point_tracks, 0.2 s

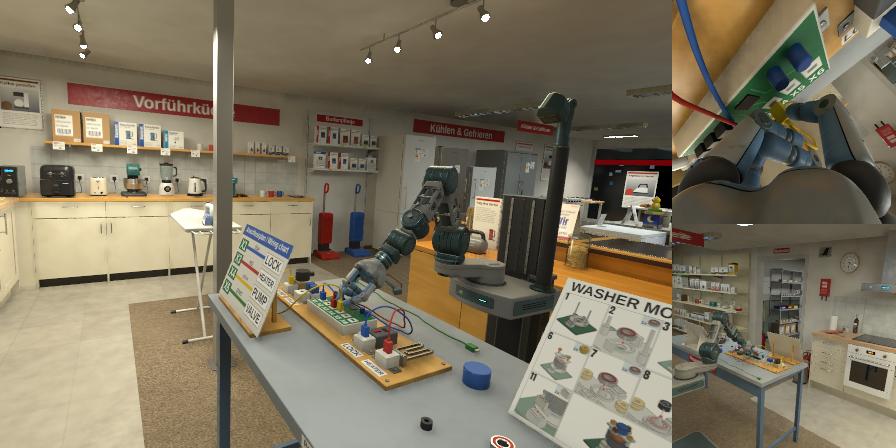R 23 228 1135, -70 65 -28, -50 -73 -46, 0, tips 0 21 129, 16 0 154, 0 -19 96, -17 0 155. Base. Camera 467, 5 -99 -15
0: (370.1, 271.7, 1.168)
1: (344.4, 301.5, 1.140)
2: (341.1, 297.2, 1.130)
3: (0.000, 0.021, 0.129)
4: (0.016, 0.000, 0.154)
5: (0.000, -0.019, 0.096)
6: (-0.017, 0.000, 0.155)
base: (0.000, 0.000, 0.000)

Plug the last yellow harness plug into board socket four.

0: (369.1, 274.0, 1.170)
1: (343.7, 304.0, 1.142)
2: (340.4, 299.8, 1.132)
3: (0.000, 0.029, 0.121)
4: (-0.002, 0.000, 0.144)
5: (0.000, -0.024, 0.099)
6: (0.002, 0.000, 0.144)
